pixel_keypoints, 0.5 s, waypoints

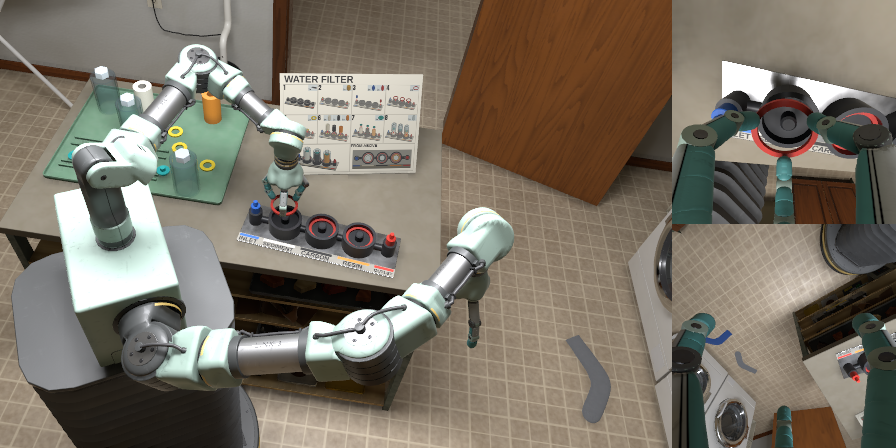R 229 165 1185, -9 62 78, -39 -74 55, 142, tips 0 -82 147, 71 41 147, -71 41 147. L -140 -62 1598, -10 62 78, 87 -32 37, 56, tips 0 35 147, 32 -18 147, -32 -18 147. Base. Camera 1321, 9 -62 -78

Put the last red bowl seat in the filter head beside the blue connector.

R629571500634672500594573500 L451435510460475507440485511t500490497i487508496m514508496 B500500500
